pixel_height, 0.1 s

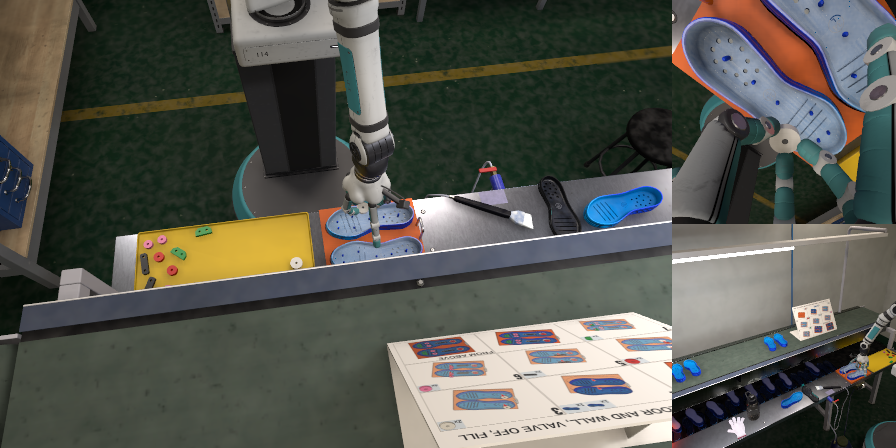R 64 951 508, -1 100 -1, -100 -1 5, 26, tips 0 -20 147, 101 -33 139, 12 18 147, -12 18 147, -104 -34 137. Base. Camera 1035, 0 90 43, 100 0 0

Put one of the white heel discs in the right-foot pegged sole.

R387202080501501499485t500504498i500500500m497497498r503498499l500500500
